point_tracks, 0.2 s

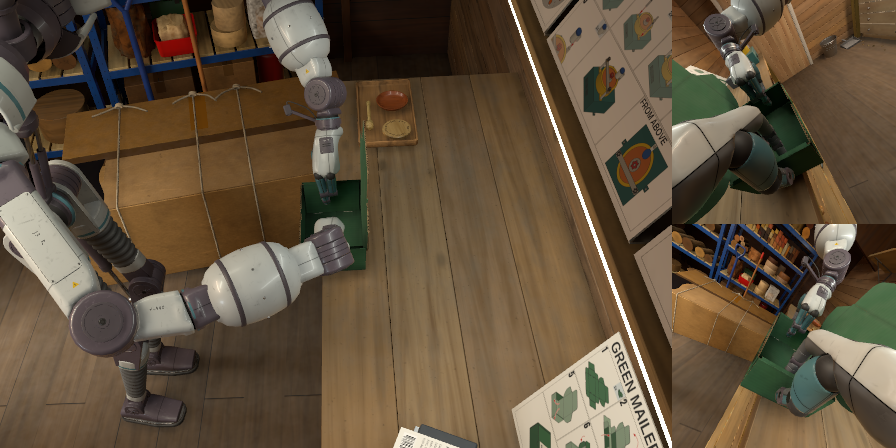R -13 80 1615, 8 55 83, 4 -84 55, 0, tips 22 47 152, 26 70 153, 9 56 78. L -25 -85 1765, 6 66 74, -8 -74 67, 8, tips 22 -40 153, 23 -85 155, 9 -53 90. Base. Camera 1278, -5 -68 -73
0: (324.8, 229.2, 1.515)
1: (329.2, 260.3, 1.610)
2: (329.5, 253.1, 1.621)
3: (0.022, 0.047, 0.152)
4: (0.026, 0.070, 0.153)
5: (0.009, 0.056, 0.078)
10: (321.9, 155.8, 1.675)
11: (324.9, 186.2, 1.774)
12: (325.6, 193.9, 1.755)
13: (0.022, -0.040, 0.153)
14: (0.023, -0.085, 0.155)
15: (0.009, -0.053, 0.090)
base: (0.000, 0.000, 0.000)

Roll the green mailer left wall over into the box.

0: (325.2, 230.1, 1.517)
1: (329.3, 261.1, 1.612)
2: (329.6, 253.8, 1.623)
3: (0.026, 0.076, 0.139)
4: (0.029, 0.044, 0.141)
5: (0.009, 0.055, 0.080)
10: (321.9, 152.4, 1.691)
11: (324.8, 188.4, 1.776)
12: (325.3, 193.1, 1.761)
13: (0.025, -0.069, 0.142)
14: (0.028, -0.056, 0.146)
15: (0.009, -0.053, 0.087)
